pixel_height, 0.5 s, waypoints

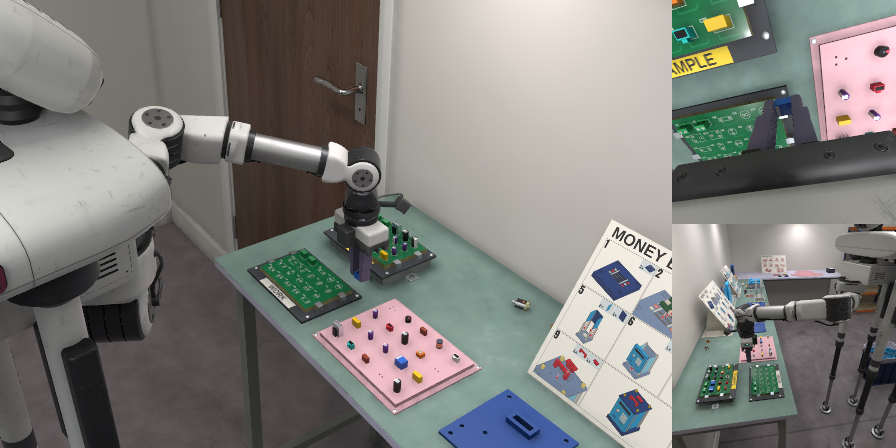R 53 889 1254, 1 100 0, 57 0 -82, 18. Base. Camera 953, 0 53 85, 100 -1 0

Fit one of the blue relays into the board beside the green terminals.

R304249056500500501482 B500500500
